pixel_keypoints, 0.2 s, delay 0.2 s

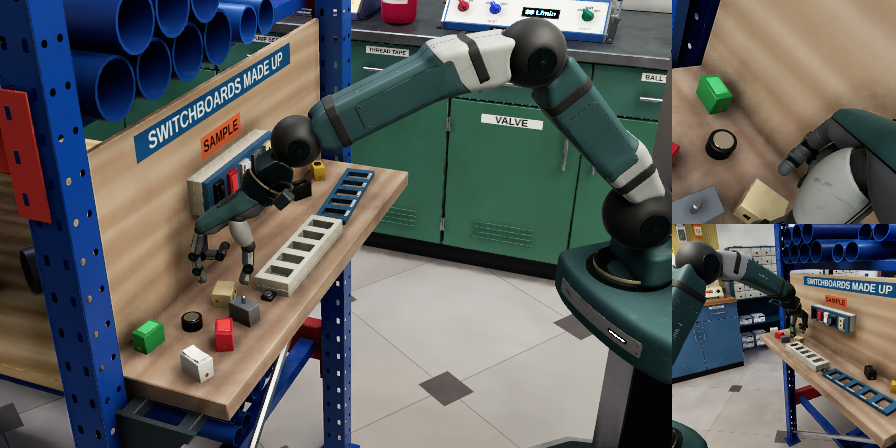R -172 78 1241, -1 95 32, -100 -3 7, 31, tips 15 15 125, 15 78 126, 7 44 74. Base. Camera 1551, -1 -89 -47

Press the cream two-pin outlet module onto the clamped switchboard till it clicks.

R383467504402581504373579504t500503499i500496499m500499500
